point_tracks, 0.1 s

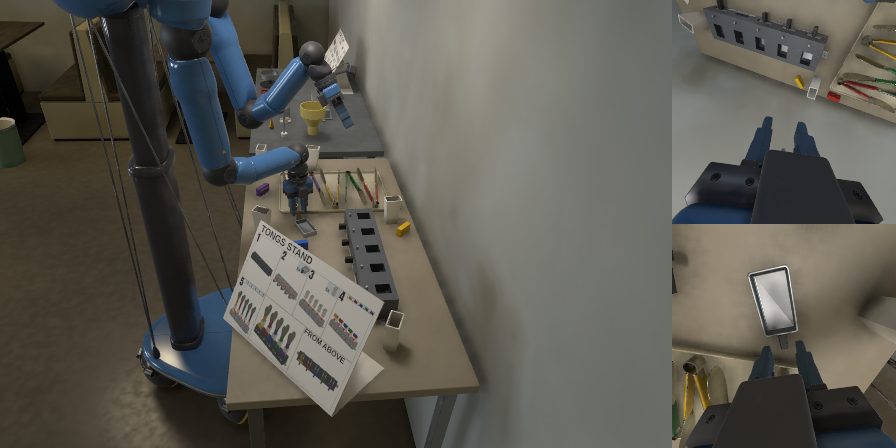R -134 -49 1682, -4 81 58, -88 25 -40, 33. L 36 -313 1456, 48 82 32, -7 -32 94, 33. Base. Camera 992, 4 -81 -58
0: (296.9, 180.1, 1.612)
1: (304.0, 207.4, 1.693)
2: (290.4, 211.0, 1.671)
10: (327.9, 86.1, 1.419)
11: (346.0, 120.5, 1.482)
12: (347.5, 122.6, 1.431)
base: (0.000, 0.000, 0.000)

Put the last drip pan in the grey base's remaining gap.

0: (296.9, 181.2, 1.614)
1: (304.1, 208.5, 1.695)
2: (290.5, 212.0, 1.673)
10: (328.0, 86.1, 1.419)
11: (346.0, 120.5, 1.482)
12: (347.6, 122.6, 1.432)
